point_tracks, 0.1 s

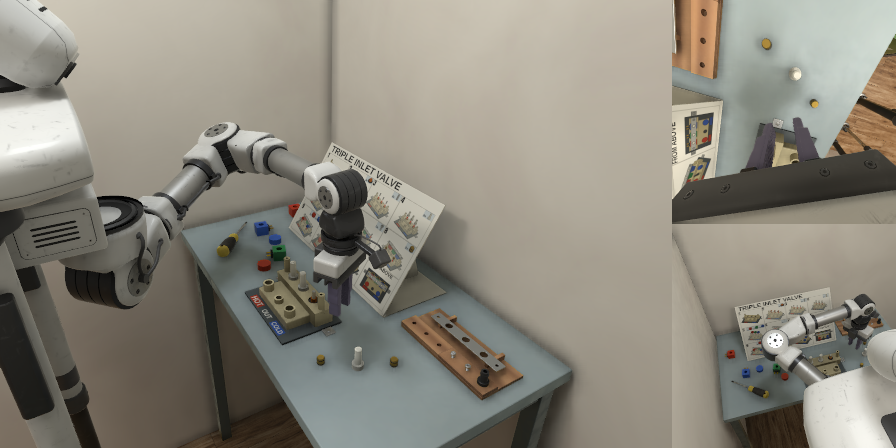R 7 145 892, -1 88 47, -48 41 -77, 26. Base. Camera 646, 1 -88 -47
0: (340.2, 246.1, 0.835)
1: (344.8, 295.8, 0.910)
2: (332.8, 309.2, 0.874)
base: (0.000, 0.000, 0.000)

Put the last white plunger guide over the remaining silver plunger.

0: (353.7, 262.0, 0.806)
1: (357.5, 312.0, 0.880)
2: (345.6, 326.6, 0.845)
